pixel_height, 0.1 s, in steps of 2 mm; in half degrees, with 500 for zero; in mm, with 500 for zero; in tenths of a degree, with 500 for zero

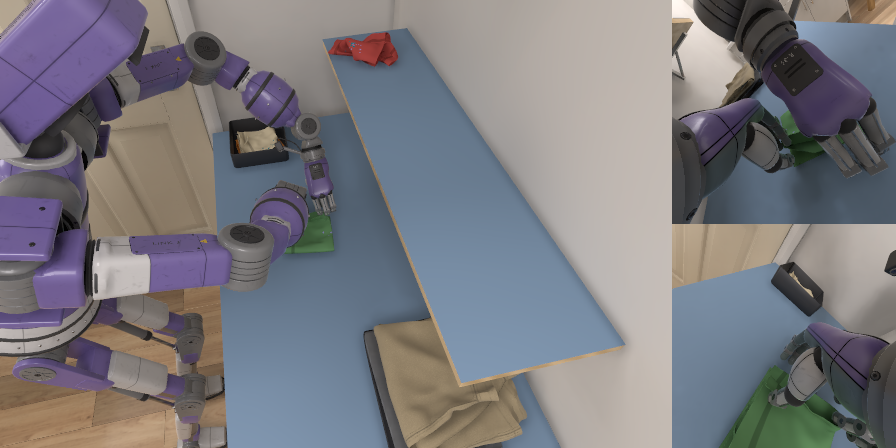R -157 918 806, 6 100 4, -24 -3 97, 55, tips 15 12 125, 21 82 126, 4 82 125, -12 82 122. L -65 884 812, 13 99 2, -21 1 98, 13, tips 15 -33 124, 21 -61 125, 4 -61 125, -13 -61 122. Base. Camera 1700, -2 76 65, 100 3 0

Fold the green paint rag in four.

R288217391500500500501t500500500i500500500m500501500r500500500 L321211408502502501496t500497499i500501500m500501501r500506500 B500500500
